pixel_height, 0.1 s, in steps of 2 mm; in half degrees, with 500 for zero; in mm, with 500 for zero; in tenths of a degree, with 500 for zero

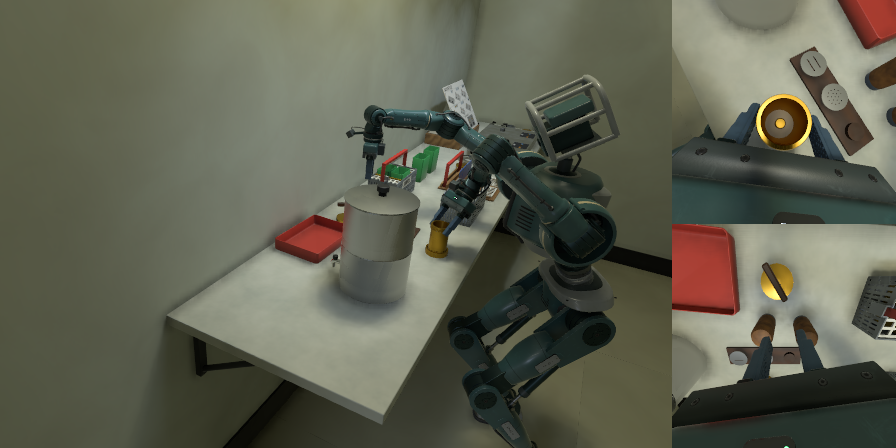R 156 577 1610, 0 100 0, 21 0 98, 34. L 388 678 1412, -53 81 -24, -39 2 92, 66. Base. Camera 1574, 3 44 90, 100 -6 0

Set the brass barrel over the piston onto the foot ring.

R368173498 L439227446501500500488 B500500500
